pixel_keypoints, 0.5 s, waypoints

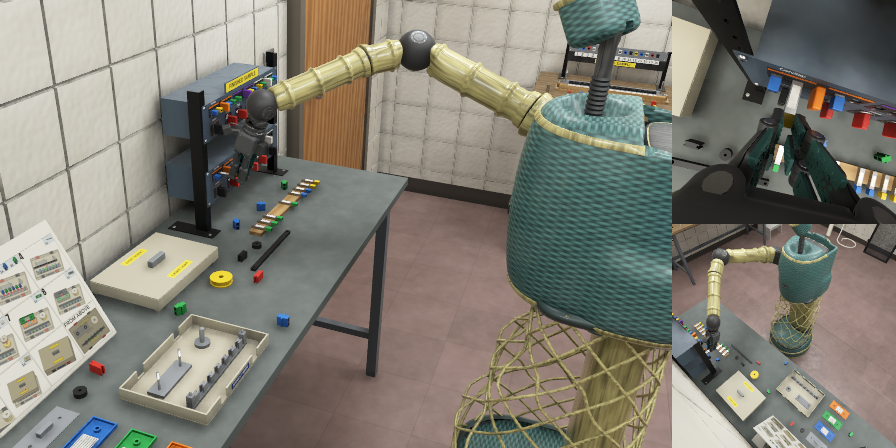R -281 -145 1989, -34 77 53, 34 -43 84, 13. Base. Camera 1851, 4 -89 -46

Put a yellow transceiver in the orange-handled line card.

R411372501398425504401421499 B500500500
